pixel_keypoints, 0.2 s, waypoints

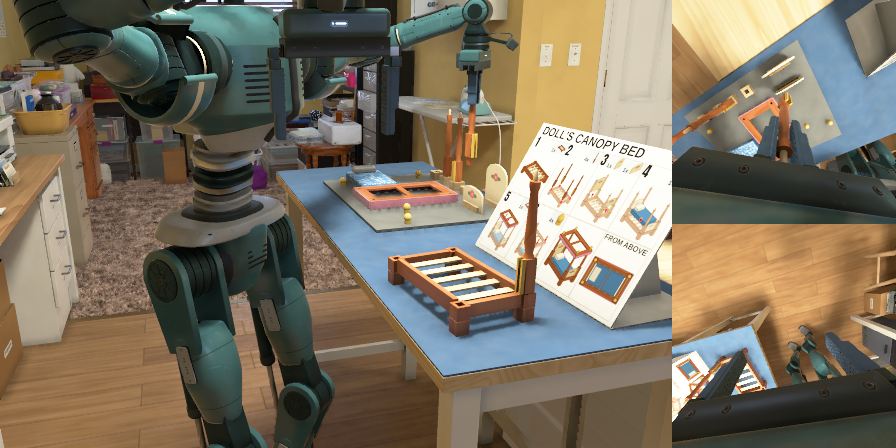R -1 -108 678, 1 95 30, -98 8 -21, 110. L 344 -312 1542, 2 95 31, -48 29 -83, 16. Base. Camera 462, -1 -95 -30

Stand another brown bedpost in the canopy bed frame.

R497180500 L638232464636310468637309461
